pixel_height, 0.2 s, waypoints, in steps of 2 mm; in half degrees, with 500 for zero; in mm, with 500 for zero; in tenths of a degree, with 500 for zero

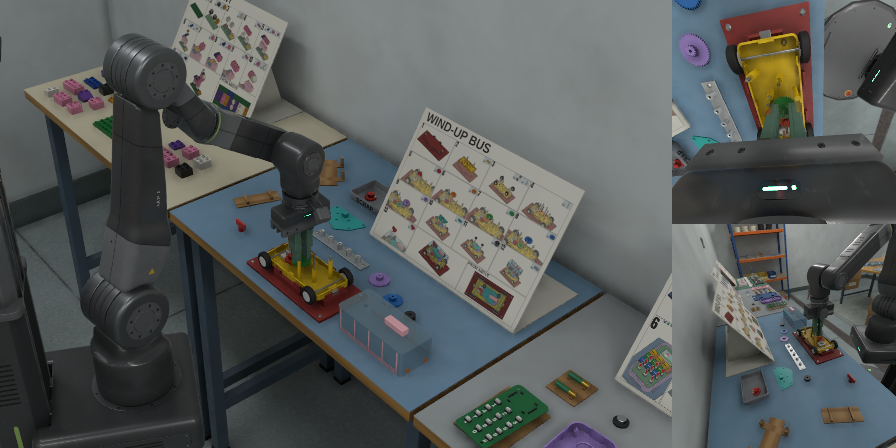R -65 1108 1504, 0 100 0, -82 0 -58, 12. Base. Camera 1980, 0 57 82, 100 0 0

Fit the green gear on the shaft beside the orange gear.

R301254435500500500488
